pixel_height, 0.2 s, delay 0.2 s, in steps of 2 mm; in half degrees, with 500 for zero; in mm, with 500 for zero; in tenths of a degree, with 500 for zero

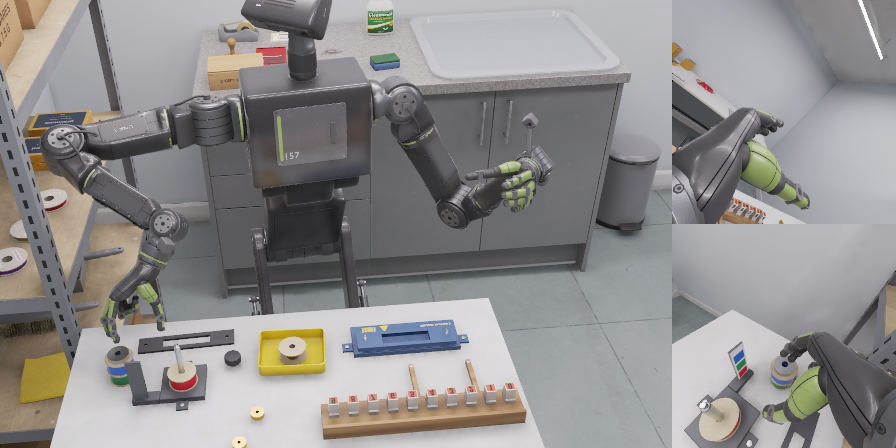R -431 1062 1142, 15 88 -46, -94 -1 -33, 74, tips 15 2 124, 24 91 126, 6 91 126, -10 41 65, -22 39 59. L 274 795 1253, -90 -9 -42, -43 29 85, 96, tips 15 12 123, 21 -106 124, 4 -106 125, -13 -107 122, -28 -104 102. Base. Camera 2023, -2 58 82, 100 3 0

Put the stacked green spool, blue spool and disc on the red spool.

R114339472501500499499t500499500i500501500m500501500r500499501l500500500 L487181614
